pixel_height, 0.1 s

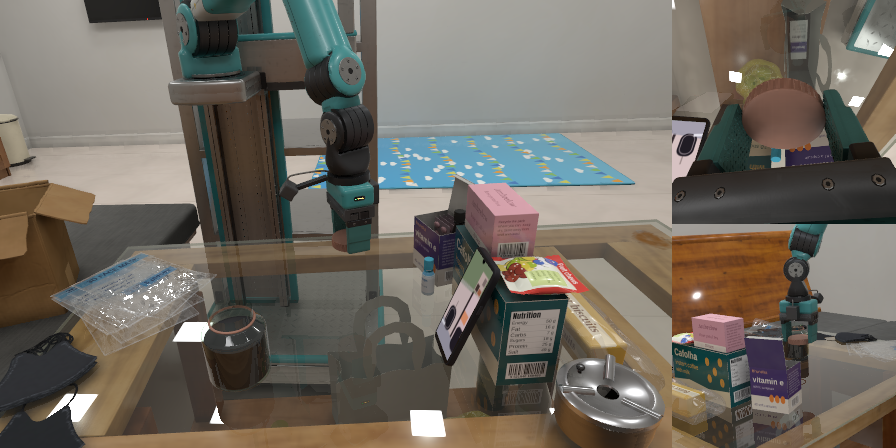R 9 351 718, 0 100 0, -31 0 95, 65. Camera 477, -2 41 91, 100 5 0

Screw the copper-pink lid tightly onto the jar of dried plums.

R326236147500487500490
